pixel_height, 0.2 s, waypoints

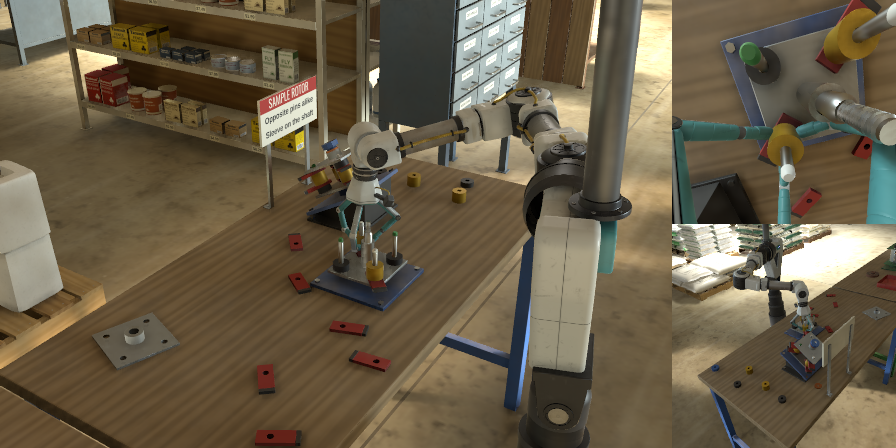R 51 951 1610, -4 100 -2, -98 -4 -21, 32, tips 0 -21 166, 20 12 167, -20 12 167. Base. Camera 988, -1 48 88, 100 1 0

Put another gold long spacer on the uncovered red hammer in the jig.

R360254030500500500486t500501500i500500501m501500500 B500500500
